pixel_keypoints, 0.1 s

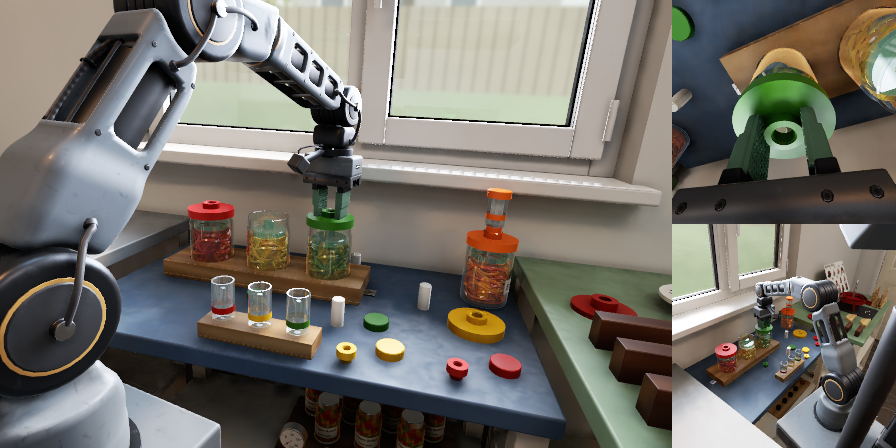R -10 -26 767, -6 96 26, -91 -16 38, 32. Base. Camera 338, 5 -96 -27

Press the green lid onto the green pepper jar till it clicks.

R497392505503489508484485502 B500500500
